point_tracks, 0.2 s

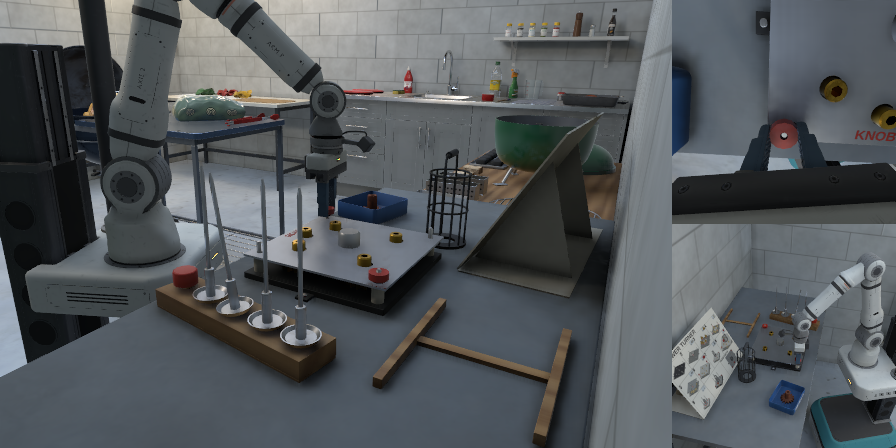R -19 -33 1053, -1 95 31, -36 29 -89, 29. Base. Camera 356, 1 -95 -31
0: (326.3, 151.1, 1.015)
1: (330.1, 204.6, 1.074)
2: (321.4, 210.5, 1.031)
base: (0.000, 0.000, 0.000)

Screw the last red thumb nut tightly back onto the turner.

0: (326.4, 152.7, 1.016)
1: (327.7, 207.7, 1.063)
2: (324.0, 210.3, 1.045)
